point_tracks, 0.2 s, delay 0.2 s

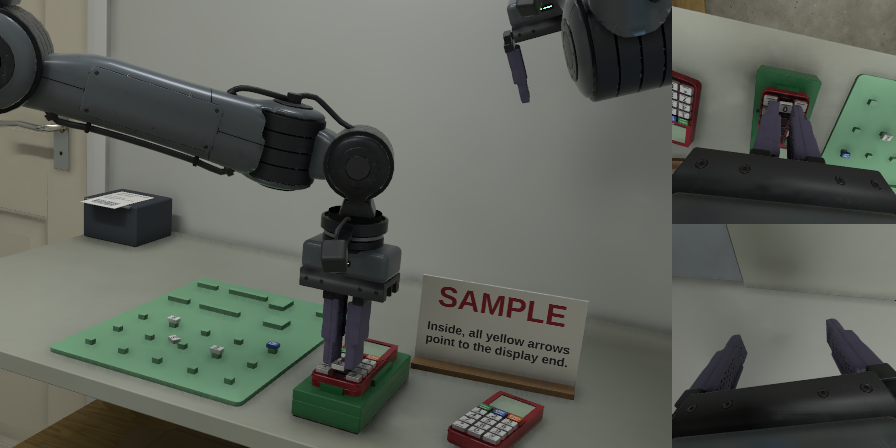R 304 -189 1048, 32 87 37, -92 19 34, 94. L 8 139 847, -8 97 23, -91 -16 38, 14. Base. Camera 406, 8 -97 -24
0: (543.0, -7.2, 1.004)
1: (607.1, 70.0, 1.029)
2: (520.0, 91.7, 1.067)
10: (351.6, 244.4, 0.819)
11: (328.2, 348.0, 0.853)
12: (357.1, 355.1, 0.841)
base: (0.000, 0.000, 0.000)

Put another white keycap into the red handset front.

10: (351.1, 251.0, 0.819)
11: (323.3, 352.7, 0.857)
12: (360.5, 362.2, 0.840)
